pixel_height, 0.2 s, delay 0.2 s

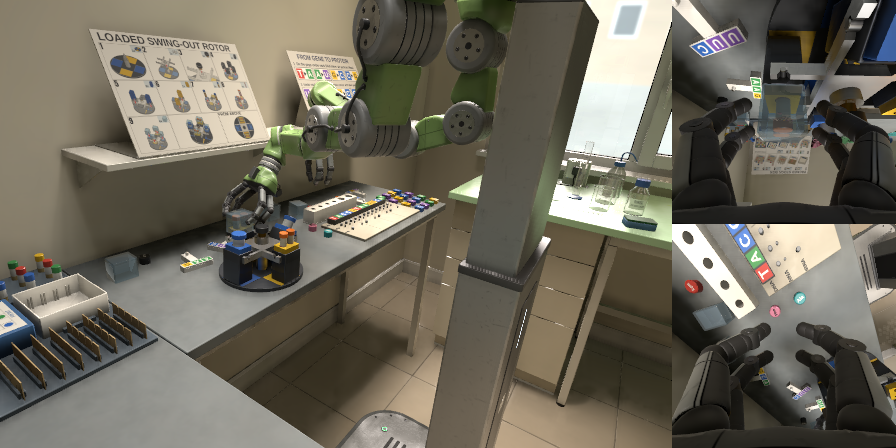R -32 341 1301, 1 100 -2, 42 -2 -91, 28, tips 19 -22 146, 18 22 147, -18 22 147, -18 -21 147. L -224 397 1046, -37 77 -53, 81 -1 -58, 71, tips 18 44 146, 18 -44 146, -18 -44 146, -18 44 146. Base. Camera 527, 2 35 94, 100 -7 0

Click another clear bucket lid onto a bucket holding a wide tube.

R318178186500500500499t500500500i500499500m500500500r500500500 L240210150500501500501t500500500i500500500m500499500r500501500 B500500500
